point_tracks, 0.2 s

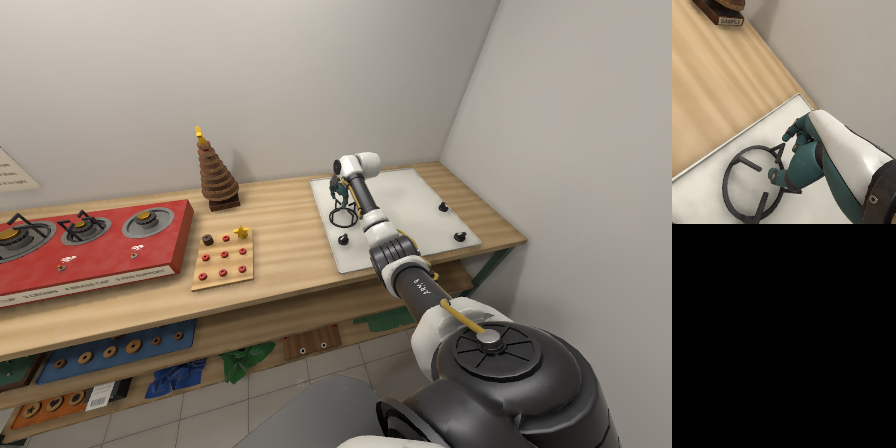R 10 -89 868, -3 71 70, -58 -58 57, 31, tips 15 15 124, 15 78 125, 7 44 74, -10 40 66, -21 39 60. Base. Head -36 41. Camera 611, 4 -71 -70
0: (339.1, 172.1, 0.784)
1: (341.7, 203.2, 0.853)
2: (333.8, 196.2, 0.882)
3: (0.015, 0.015, 0.124)
4: (0.015, 0.078, 0.125)
5: (0.007, 0.044, 0.074)
6: (-0.010, 0.040, 0.066)
7: (-0.021, 0.039, 0.060)
base: (0.000, 0.000, 0.000)
head: (-0.620, 0.723)

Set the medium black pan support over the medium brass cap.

0: (339.1, 173.5, 0.787)
1: (341.7, 204.3, 0.857)
2: (333.8, 197.2, 0.886)
3: (0.014, 0.016, 0.124)
